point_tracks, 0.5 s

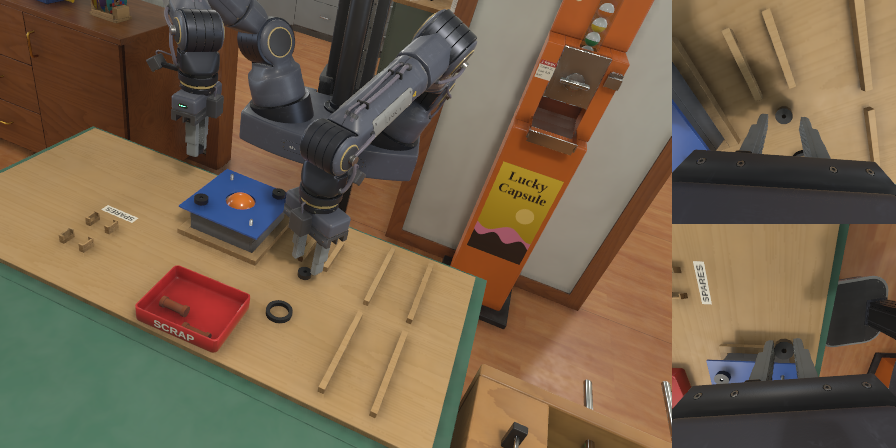R -273 -153 993, -18 79 59, 24 -54 80, 24. L -49 61 884, -18 78 60, 66 54 -52, 40. Base. Camera 634, 18 -79 -59
0: (196.9, 87.1, 0.922)
1: (190.5, 149.8, 0.975)
2: (200.9, 140.4, 1.010)
10: (317.8, 202.4, 0.813)
11: (318.1, 268.0, 0.868)
12: (296.1, 248.0, 0.900)
base: (0.000, 0.000, 0.000)

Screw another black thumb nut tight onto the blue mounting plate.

0: (211.9, 90.7, 0.916)
1: (212.1, 151.0, 0.981)
2: (206.7, 146.1, 0.992)
10: (317.4, 204.2, 0.815)
11: (317.8, 269.6, 0.871)
12: (295.9, 249.6, 0.902)
